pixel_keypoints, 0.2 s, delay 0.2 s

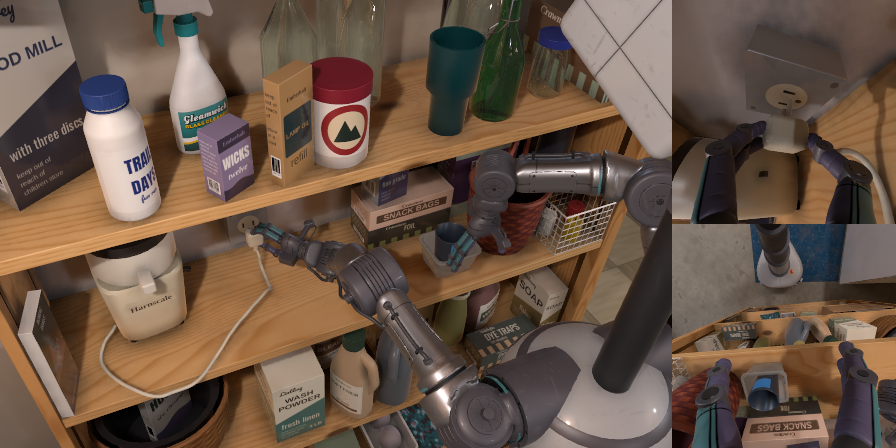R 241 55 1057, 0 75 66, -92 26 -30, 83, tips 0 -50 96, 8 49 97, -8 49 97. L -151 26 1226, -87 -24 42, 17 66 73, 30, tips 0 23 95, 8 -18 96, -8 -20 96. Camera 927, 0 -75 -67

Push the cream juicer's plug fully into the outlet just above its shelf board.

R651466499665535500613559500 L472536507424520502419504512t500463475i500531483m500535481
